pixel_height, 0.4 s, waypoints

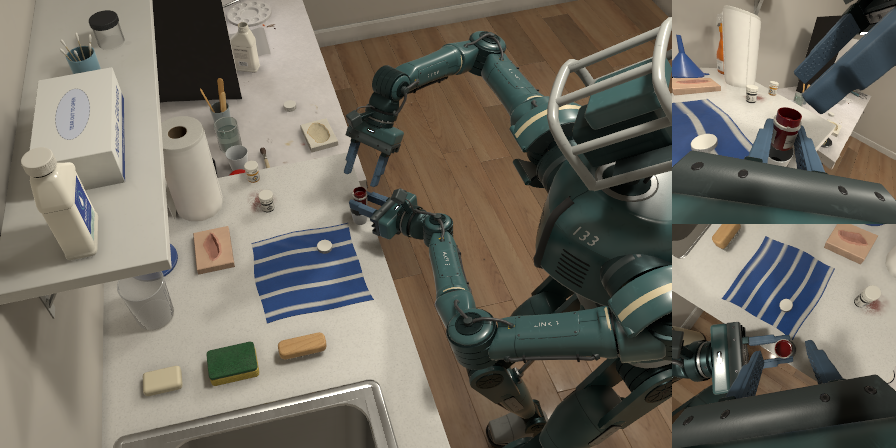R -14 1056 1085, -33 87 -38, -82 -6 57, 58. L -22 1126 1075, -78 14 61, 62 1 78, 28. Camera 1196, -5 74 67, 100 7 0

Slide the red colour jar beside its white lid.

R363181114494513494500 L359199070500500500472
